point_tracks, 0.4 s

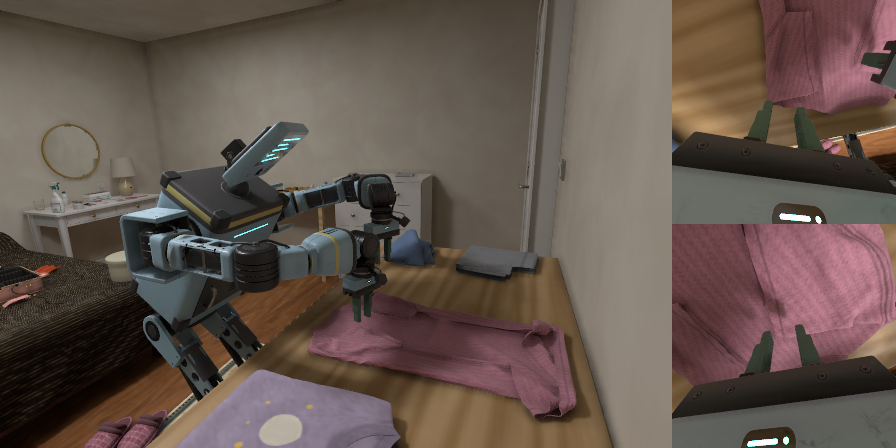R 75 257 1052, 2 98 21, -71 16 -69, 32. L 148 111 1189, 5 97 24, -82 17 -54, 32. Base. Camera 1333, -4 -97 -24
0: (361.2, 273.7, 1.026)
1: (367.4, 310.8, 1.070)
2: (355.3, 316.9, 1.034)
10: (380.6, 221.3, 1.161)
11: (375.2, 259.5, 1.175)
12: (387.3, 255.9, 1.203)
base: (0.000, 0.000, 0.000)

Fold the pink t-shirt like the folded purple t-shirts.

0: (361.3, 284.1, 1.037)
1: (367.4, 320.8, 1.079)
2: (355.3, 327.0, 1.043)
